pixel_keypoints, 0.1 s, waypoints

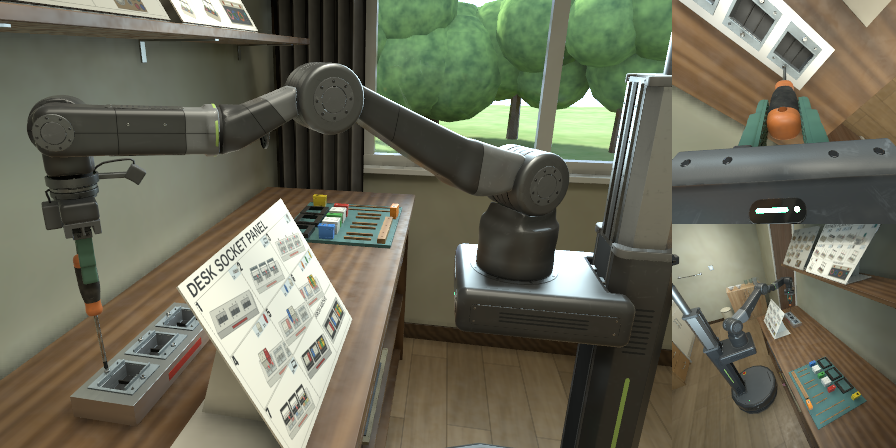R -381 72 771, 0 95 32, 51 27 -82, 31. Base. Camera 541, 0 -95 -32

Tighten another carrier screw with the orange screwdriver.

R242456499242567476267568525 B500500500
